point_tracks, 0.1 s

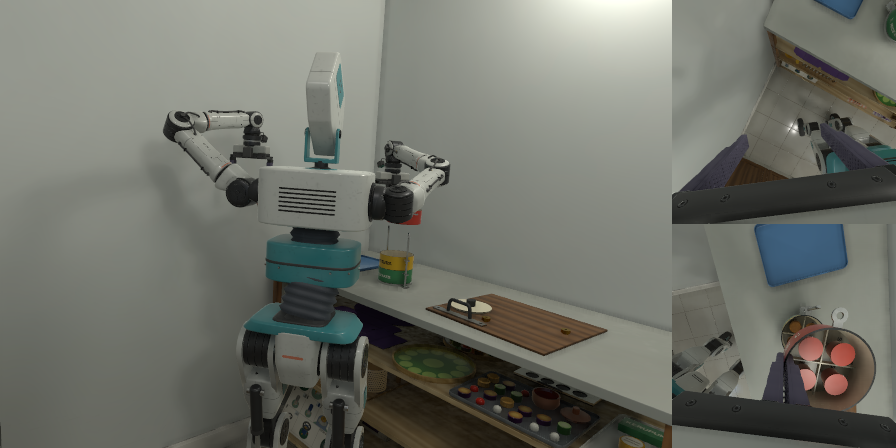R 213 -41 1942, -6 99 15, 93 1 37, 3. L -321 -128 1821, -6 99 15, 97 9 -22, 128. Base. Camera 527, 6 -99 -15
0: (390.6, 182.9, 1.924)
1: (385.6, 212.8, 1.937)
2: (390.8, 212.9, 1.946)
10: (250.5, 156.8, 1.803)
11: (268.0, 190.5, 1.804)
12: (231.2, 187.5, 1.837)
base: (0.000, 0.000, 0.000)

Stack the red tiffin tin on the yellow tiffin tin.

0: (386.6, 190.0, 1.939)
1: (382.1, 219.7, 1.954)
2: (386.6, 219.7, 1.961)
10: (250.5, 156.7, 1.802)
11: (268.0, 190.4, 1.804)
12: (231.3, 187.5, 1.837)
